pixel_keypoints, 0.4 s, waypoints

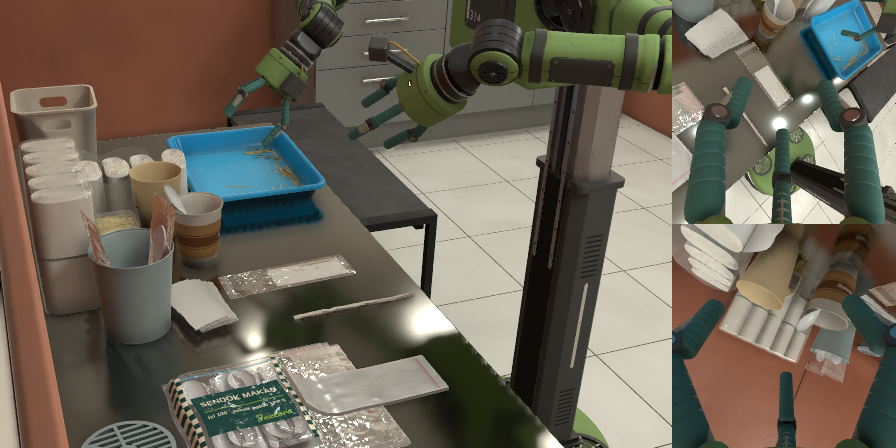R -175 -178 1597, -65 76 7, 75 62 22, 102. L 51 -138 1254, -64 31 70, -11 -94 32, 63. Camera 772, 3 -89 -46

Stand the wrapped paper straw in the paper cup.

R456269517384301511434375512 L587390549503358497507432529
